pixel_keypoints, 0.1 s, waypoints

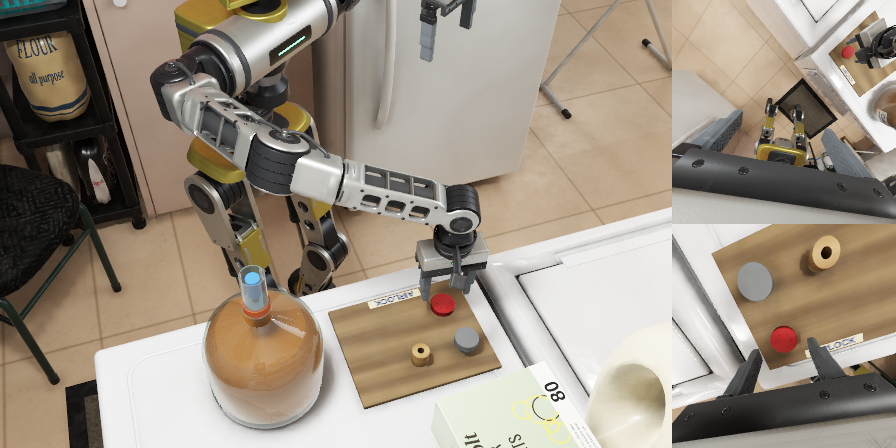R 193 116 1262, 1 66 75, -98 15 -12, 64. L 187 -315 1203, 1 66 75, -63 59 -51, 110. Camera 1085, -1 -66 -75

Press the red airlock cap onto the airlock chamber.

R613539508629597507584608508 L617131500588248499630195500
